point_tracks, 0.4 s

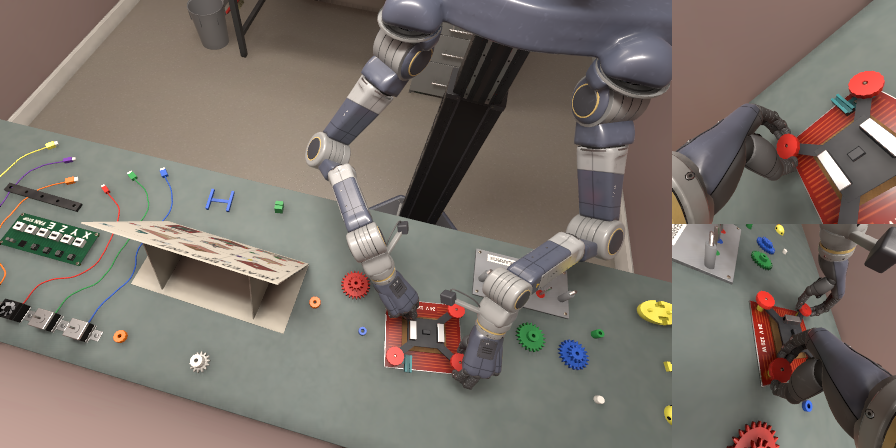R 149 194 894, -4 47 88, 74 60 -29, 35, tips 15 22 124, 24 72 125, 6 73 125, -10 40 59, -21 40 53. L 287 318 833, -3 47 88, 22 -86 46, 35, tips 16 -21 124, 24 -71 125, 6 -72 125, -10 -40 59, -21 -40 54. Base. Camera 921, 3 -47 -88
0: (405.5, 286.1, 0.788)
1: (386.5, 294.0, 0.902)
2: (404.2, 308.9, 0.886)
3: (0.015, 0.022, 0.124)
4: (0.024, 0.072, 0.125)
5: (0.006, 0.073, 0.125)
6: (-0.010, 0.040, 0.059)
7: (-0.021, 0.040, 0.053)
10: (479.3, 353.5, 0.727)
11: (460.2, 349.0, 0.846)
12: (458.9, 373.9, 0.821)
13: (0.016, -0.021, 0.124)
14: (0.024, -0.071, 0.125)
15: (0.006, -0.072, 0.125)
16: (-0.010, -0.040, 0.059)
17: (-0.021, -0.040, 0.054)
base: (0.000, 0.000, 0.000)

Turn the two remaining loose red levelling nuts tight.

0: (405.7, 286.4, 0.787)
1: (394.6, 293.7, 0.903)
2: (396.7, 309.7, 0.884)
3: (0.017, 0.038, 0.120)
4: (0.023, 0.064, 0.123)
5: (0.006, 0.064, 0.123)
6: (-0.010, 0.042, 0.057)
7: (-0.021, 0.041, 0.052)
10: (479.7, 354.0, 0.728)
11: (466.3, 356.5, 0.839)
12: (453.2, 366.6, 0.828)
13: (0.017, -0.036, 0.121)
14: (0.022, -0.062, 0.123)
15: (0.006, -0.064, 0.123)
16: (-0.010, -0.041, 0.057)
17: (-0.021, -0.041, 0.052)
